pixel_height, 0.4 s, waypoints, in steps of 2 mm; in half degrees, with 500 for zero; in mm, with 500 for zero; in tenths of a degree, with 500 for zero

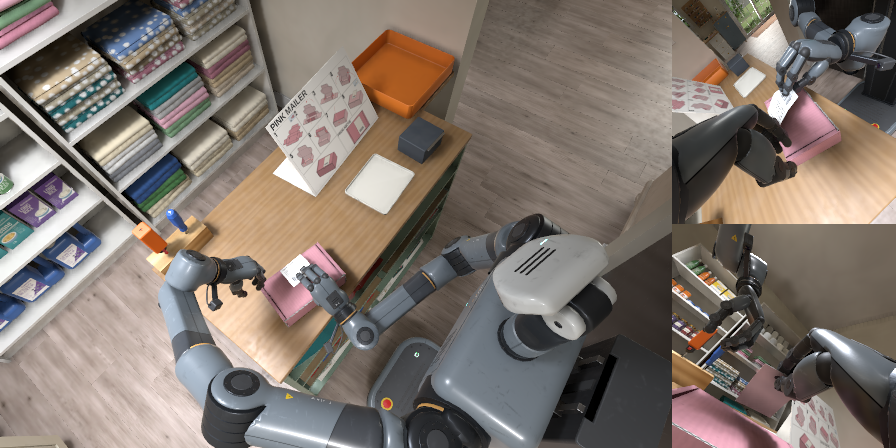R -146 959 358, -62 37 69, -26 -93 27, 0, tips 17 40 123, 24 51 125, 6 53 124, -13 48 120. L -282 948 323, -6 99 -16, -76 -15 -64, 22, tips 17 -27 124, 25 -66 125, 6 -66 124, -14 -66 121. Base. Camera 1970, -5 88 47, 100 6 0

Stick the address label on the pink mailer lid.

R305280493500500500500t502514495i499491496m500495497r500500500 L249288511500500500501t500500500i500500500r500500500 B500500500
